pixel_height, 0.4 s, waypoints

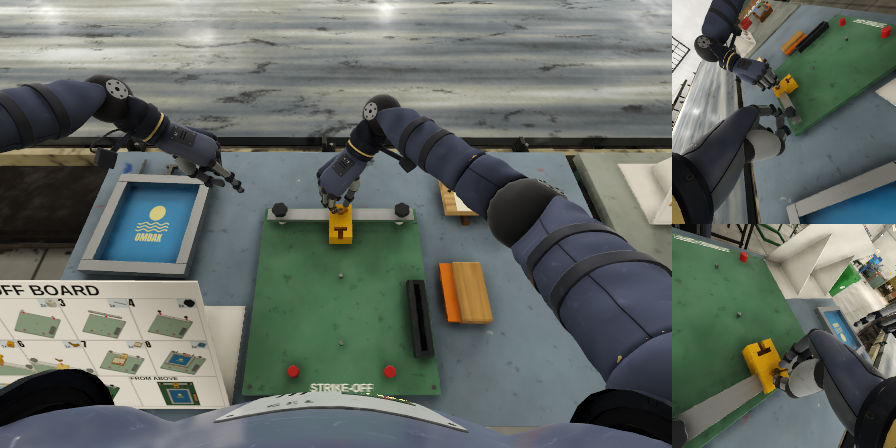R 11 626 409, 0 100 0, -81 0 -59, 5, tips 15 33 125, 16 60 126, 6 44 74, -10 40 66, -22 39 60. L -258 552 418, 0 100 0, -100 0 4, 0, tips 33 -78 94, 29 -110 121, 5 -40 64, -10 -38 59, -22 -38 55. Base. Head 2 60. Camera 705, 0 87 50, 100 0 0

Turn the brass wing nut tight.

R340206074500500500501t500500500i500501500m500500500r500500501l500500501 L210182153t500500500i500500500m500500500r500500500l501500500 B500500500 E499499
